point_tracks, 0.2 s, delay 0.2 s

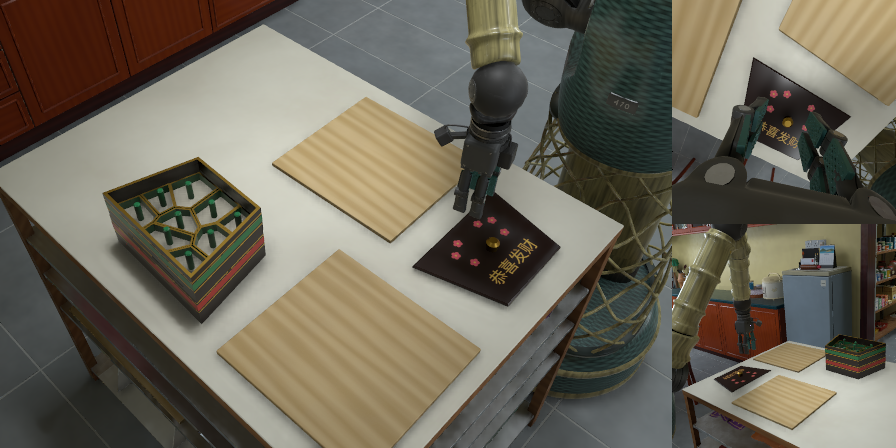R 246 -52 1250, 0 67 75, 48 -65 59, 52. Base. Camera 1049, 0 -67 -74
0: (485.2, 142.6, 1.160)
1: (466.7, 206.7, 1.229)
2: (481.4, 181.1, 1.271)
base: (0.000, 0.000, 0.000)

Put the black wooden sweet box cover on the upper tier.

0: (506.2, 171.5, 1.205)
1: (490.7, 232.7, 1.273)
2: (498.6, 205.2, 1.317)
